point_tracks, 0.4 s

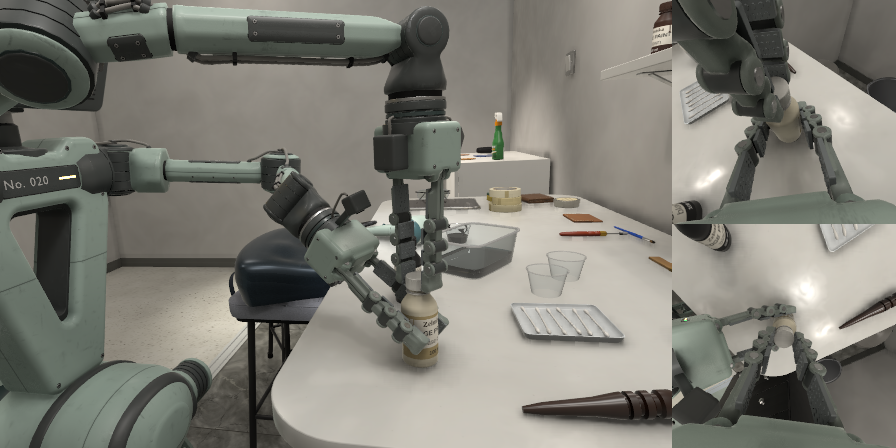R 94 52 470, 6 98 21, 56 14 -82, 27. L 100 120 484, 67 63 -39, -62 20 -76, 40. Camera 267, -6 -98 -21
0: (415.2, 162.4, 0.445)
1: (402.7, 263.6, 0.490)
2: (432.8, 273.1, 0.451)
10: (350.0, 257.2, 0.530)
11: (407.5, 335.5, 0.461)
12: (431.4, 315.8, 0.506)

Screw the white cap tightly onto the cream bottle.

0: (414.9, 162.3, 0.446)
1: (411.5, 265.9, 0.479)
2: (422.7, 270.3, 0.462)
10: (349.8, 257.4, 0.530)
11: (416.1, 328.7, 0.476)
12: (424.2, 321.8, 0.492)
